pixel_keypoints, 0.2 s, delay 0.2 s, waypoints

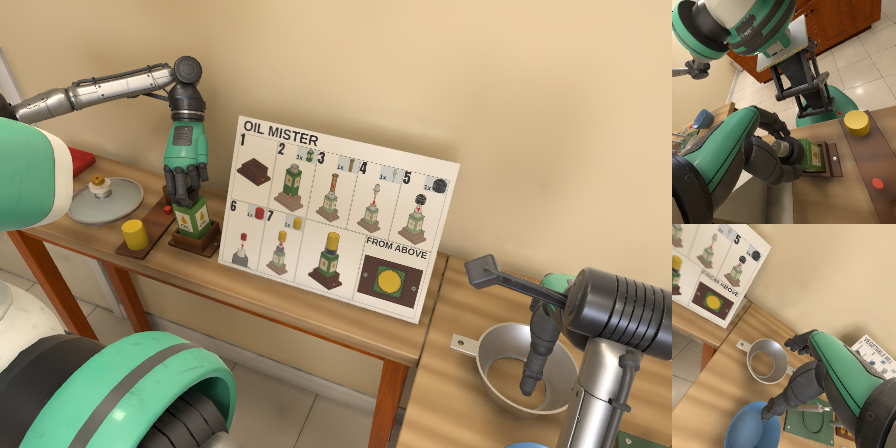R 235 140 538, -3 74 68, 43 -60 67, 96, tips 15 -12 123, 21 106 124, 4 106 125, -13 107 122, -28 104 102. L -292 -62 890, -3 74 68, -1 -68 74, 47, tips 18 -10 124, 23 -73 125, 6 -72 126, -10 -43 56, -22 -42 51. Base. Camera 705, 3 -74 -68

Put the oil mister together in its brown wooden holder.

R736575500 L338370498354436496346465501t497494500i500497500m500496500r500502505l500502505 B500500500
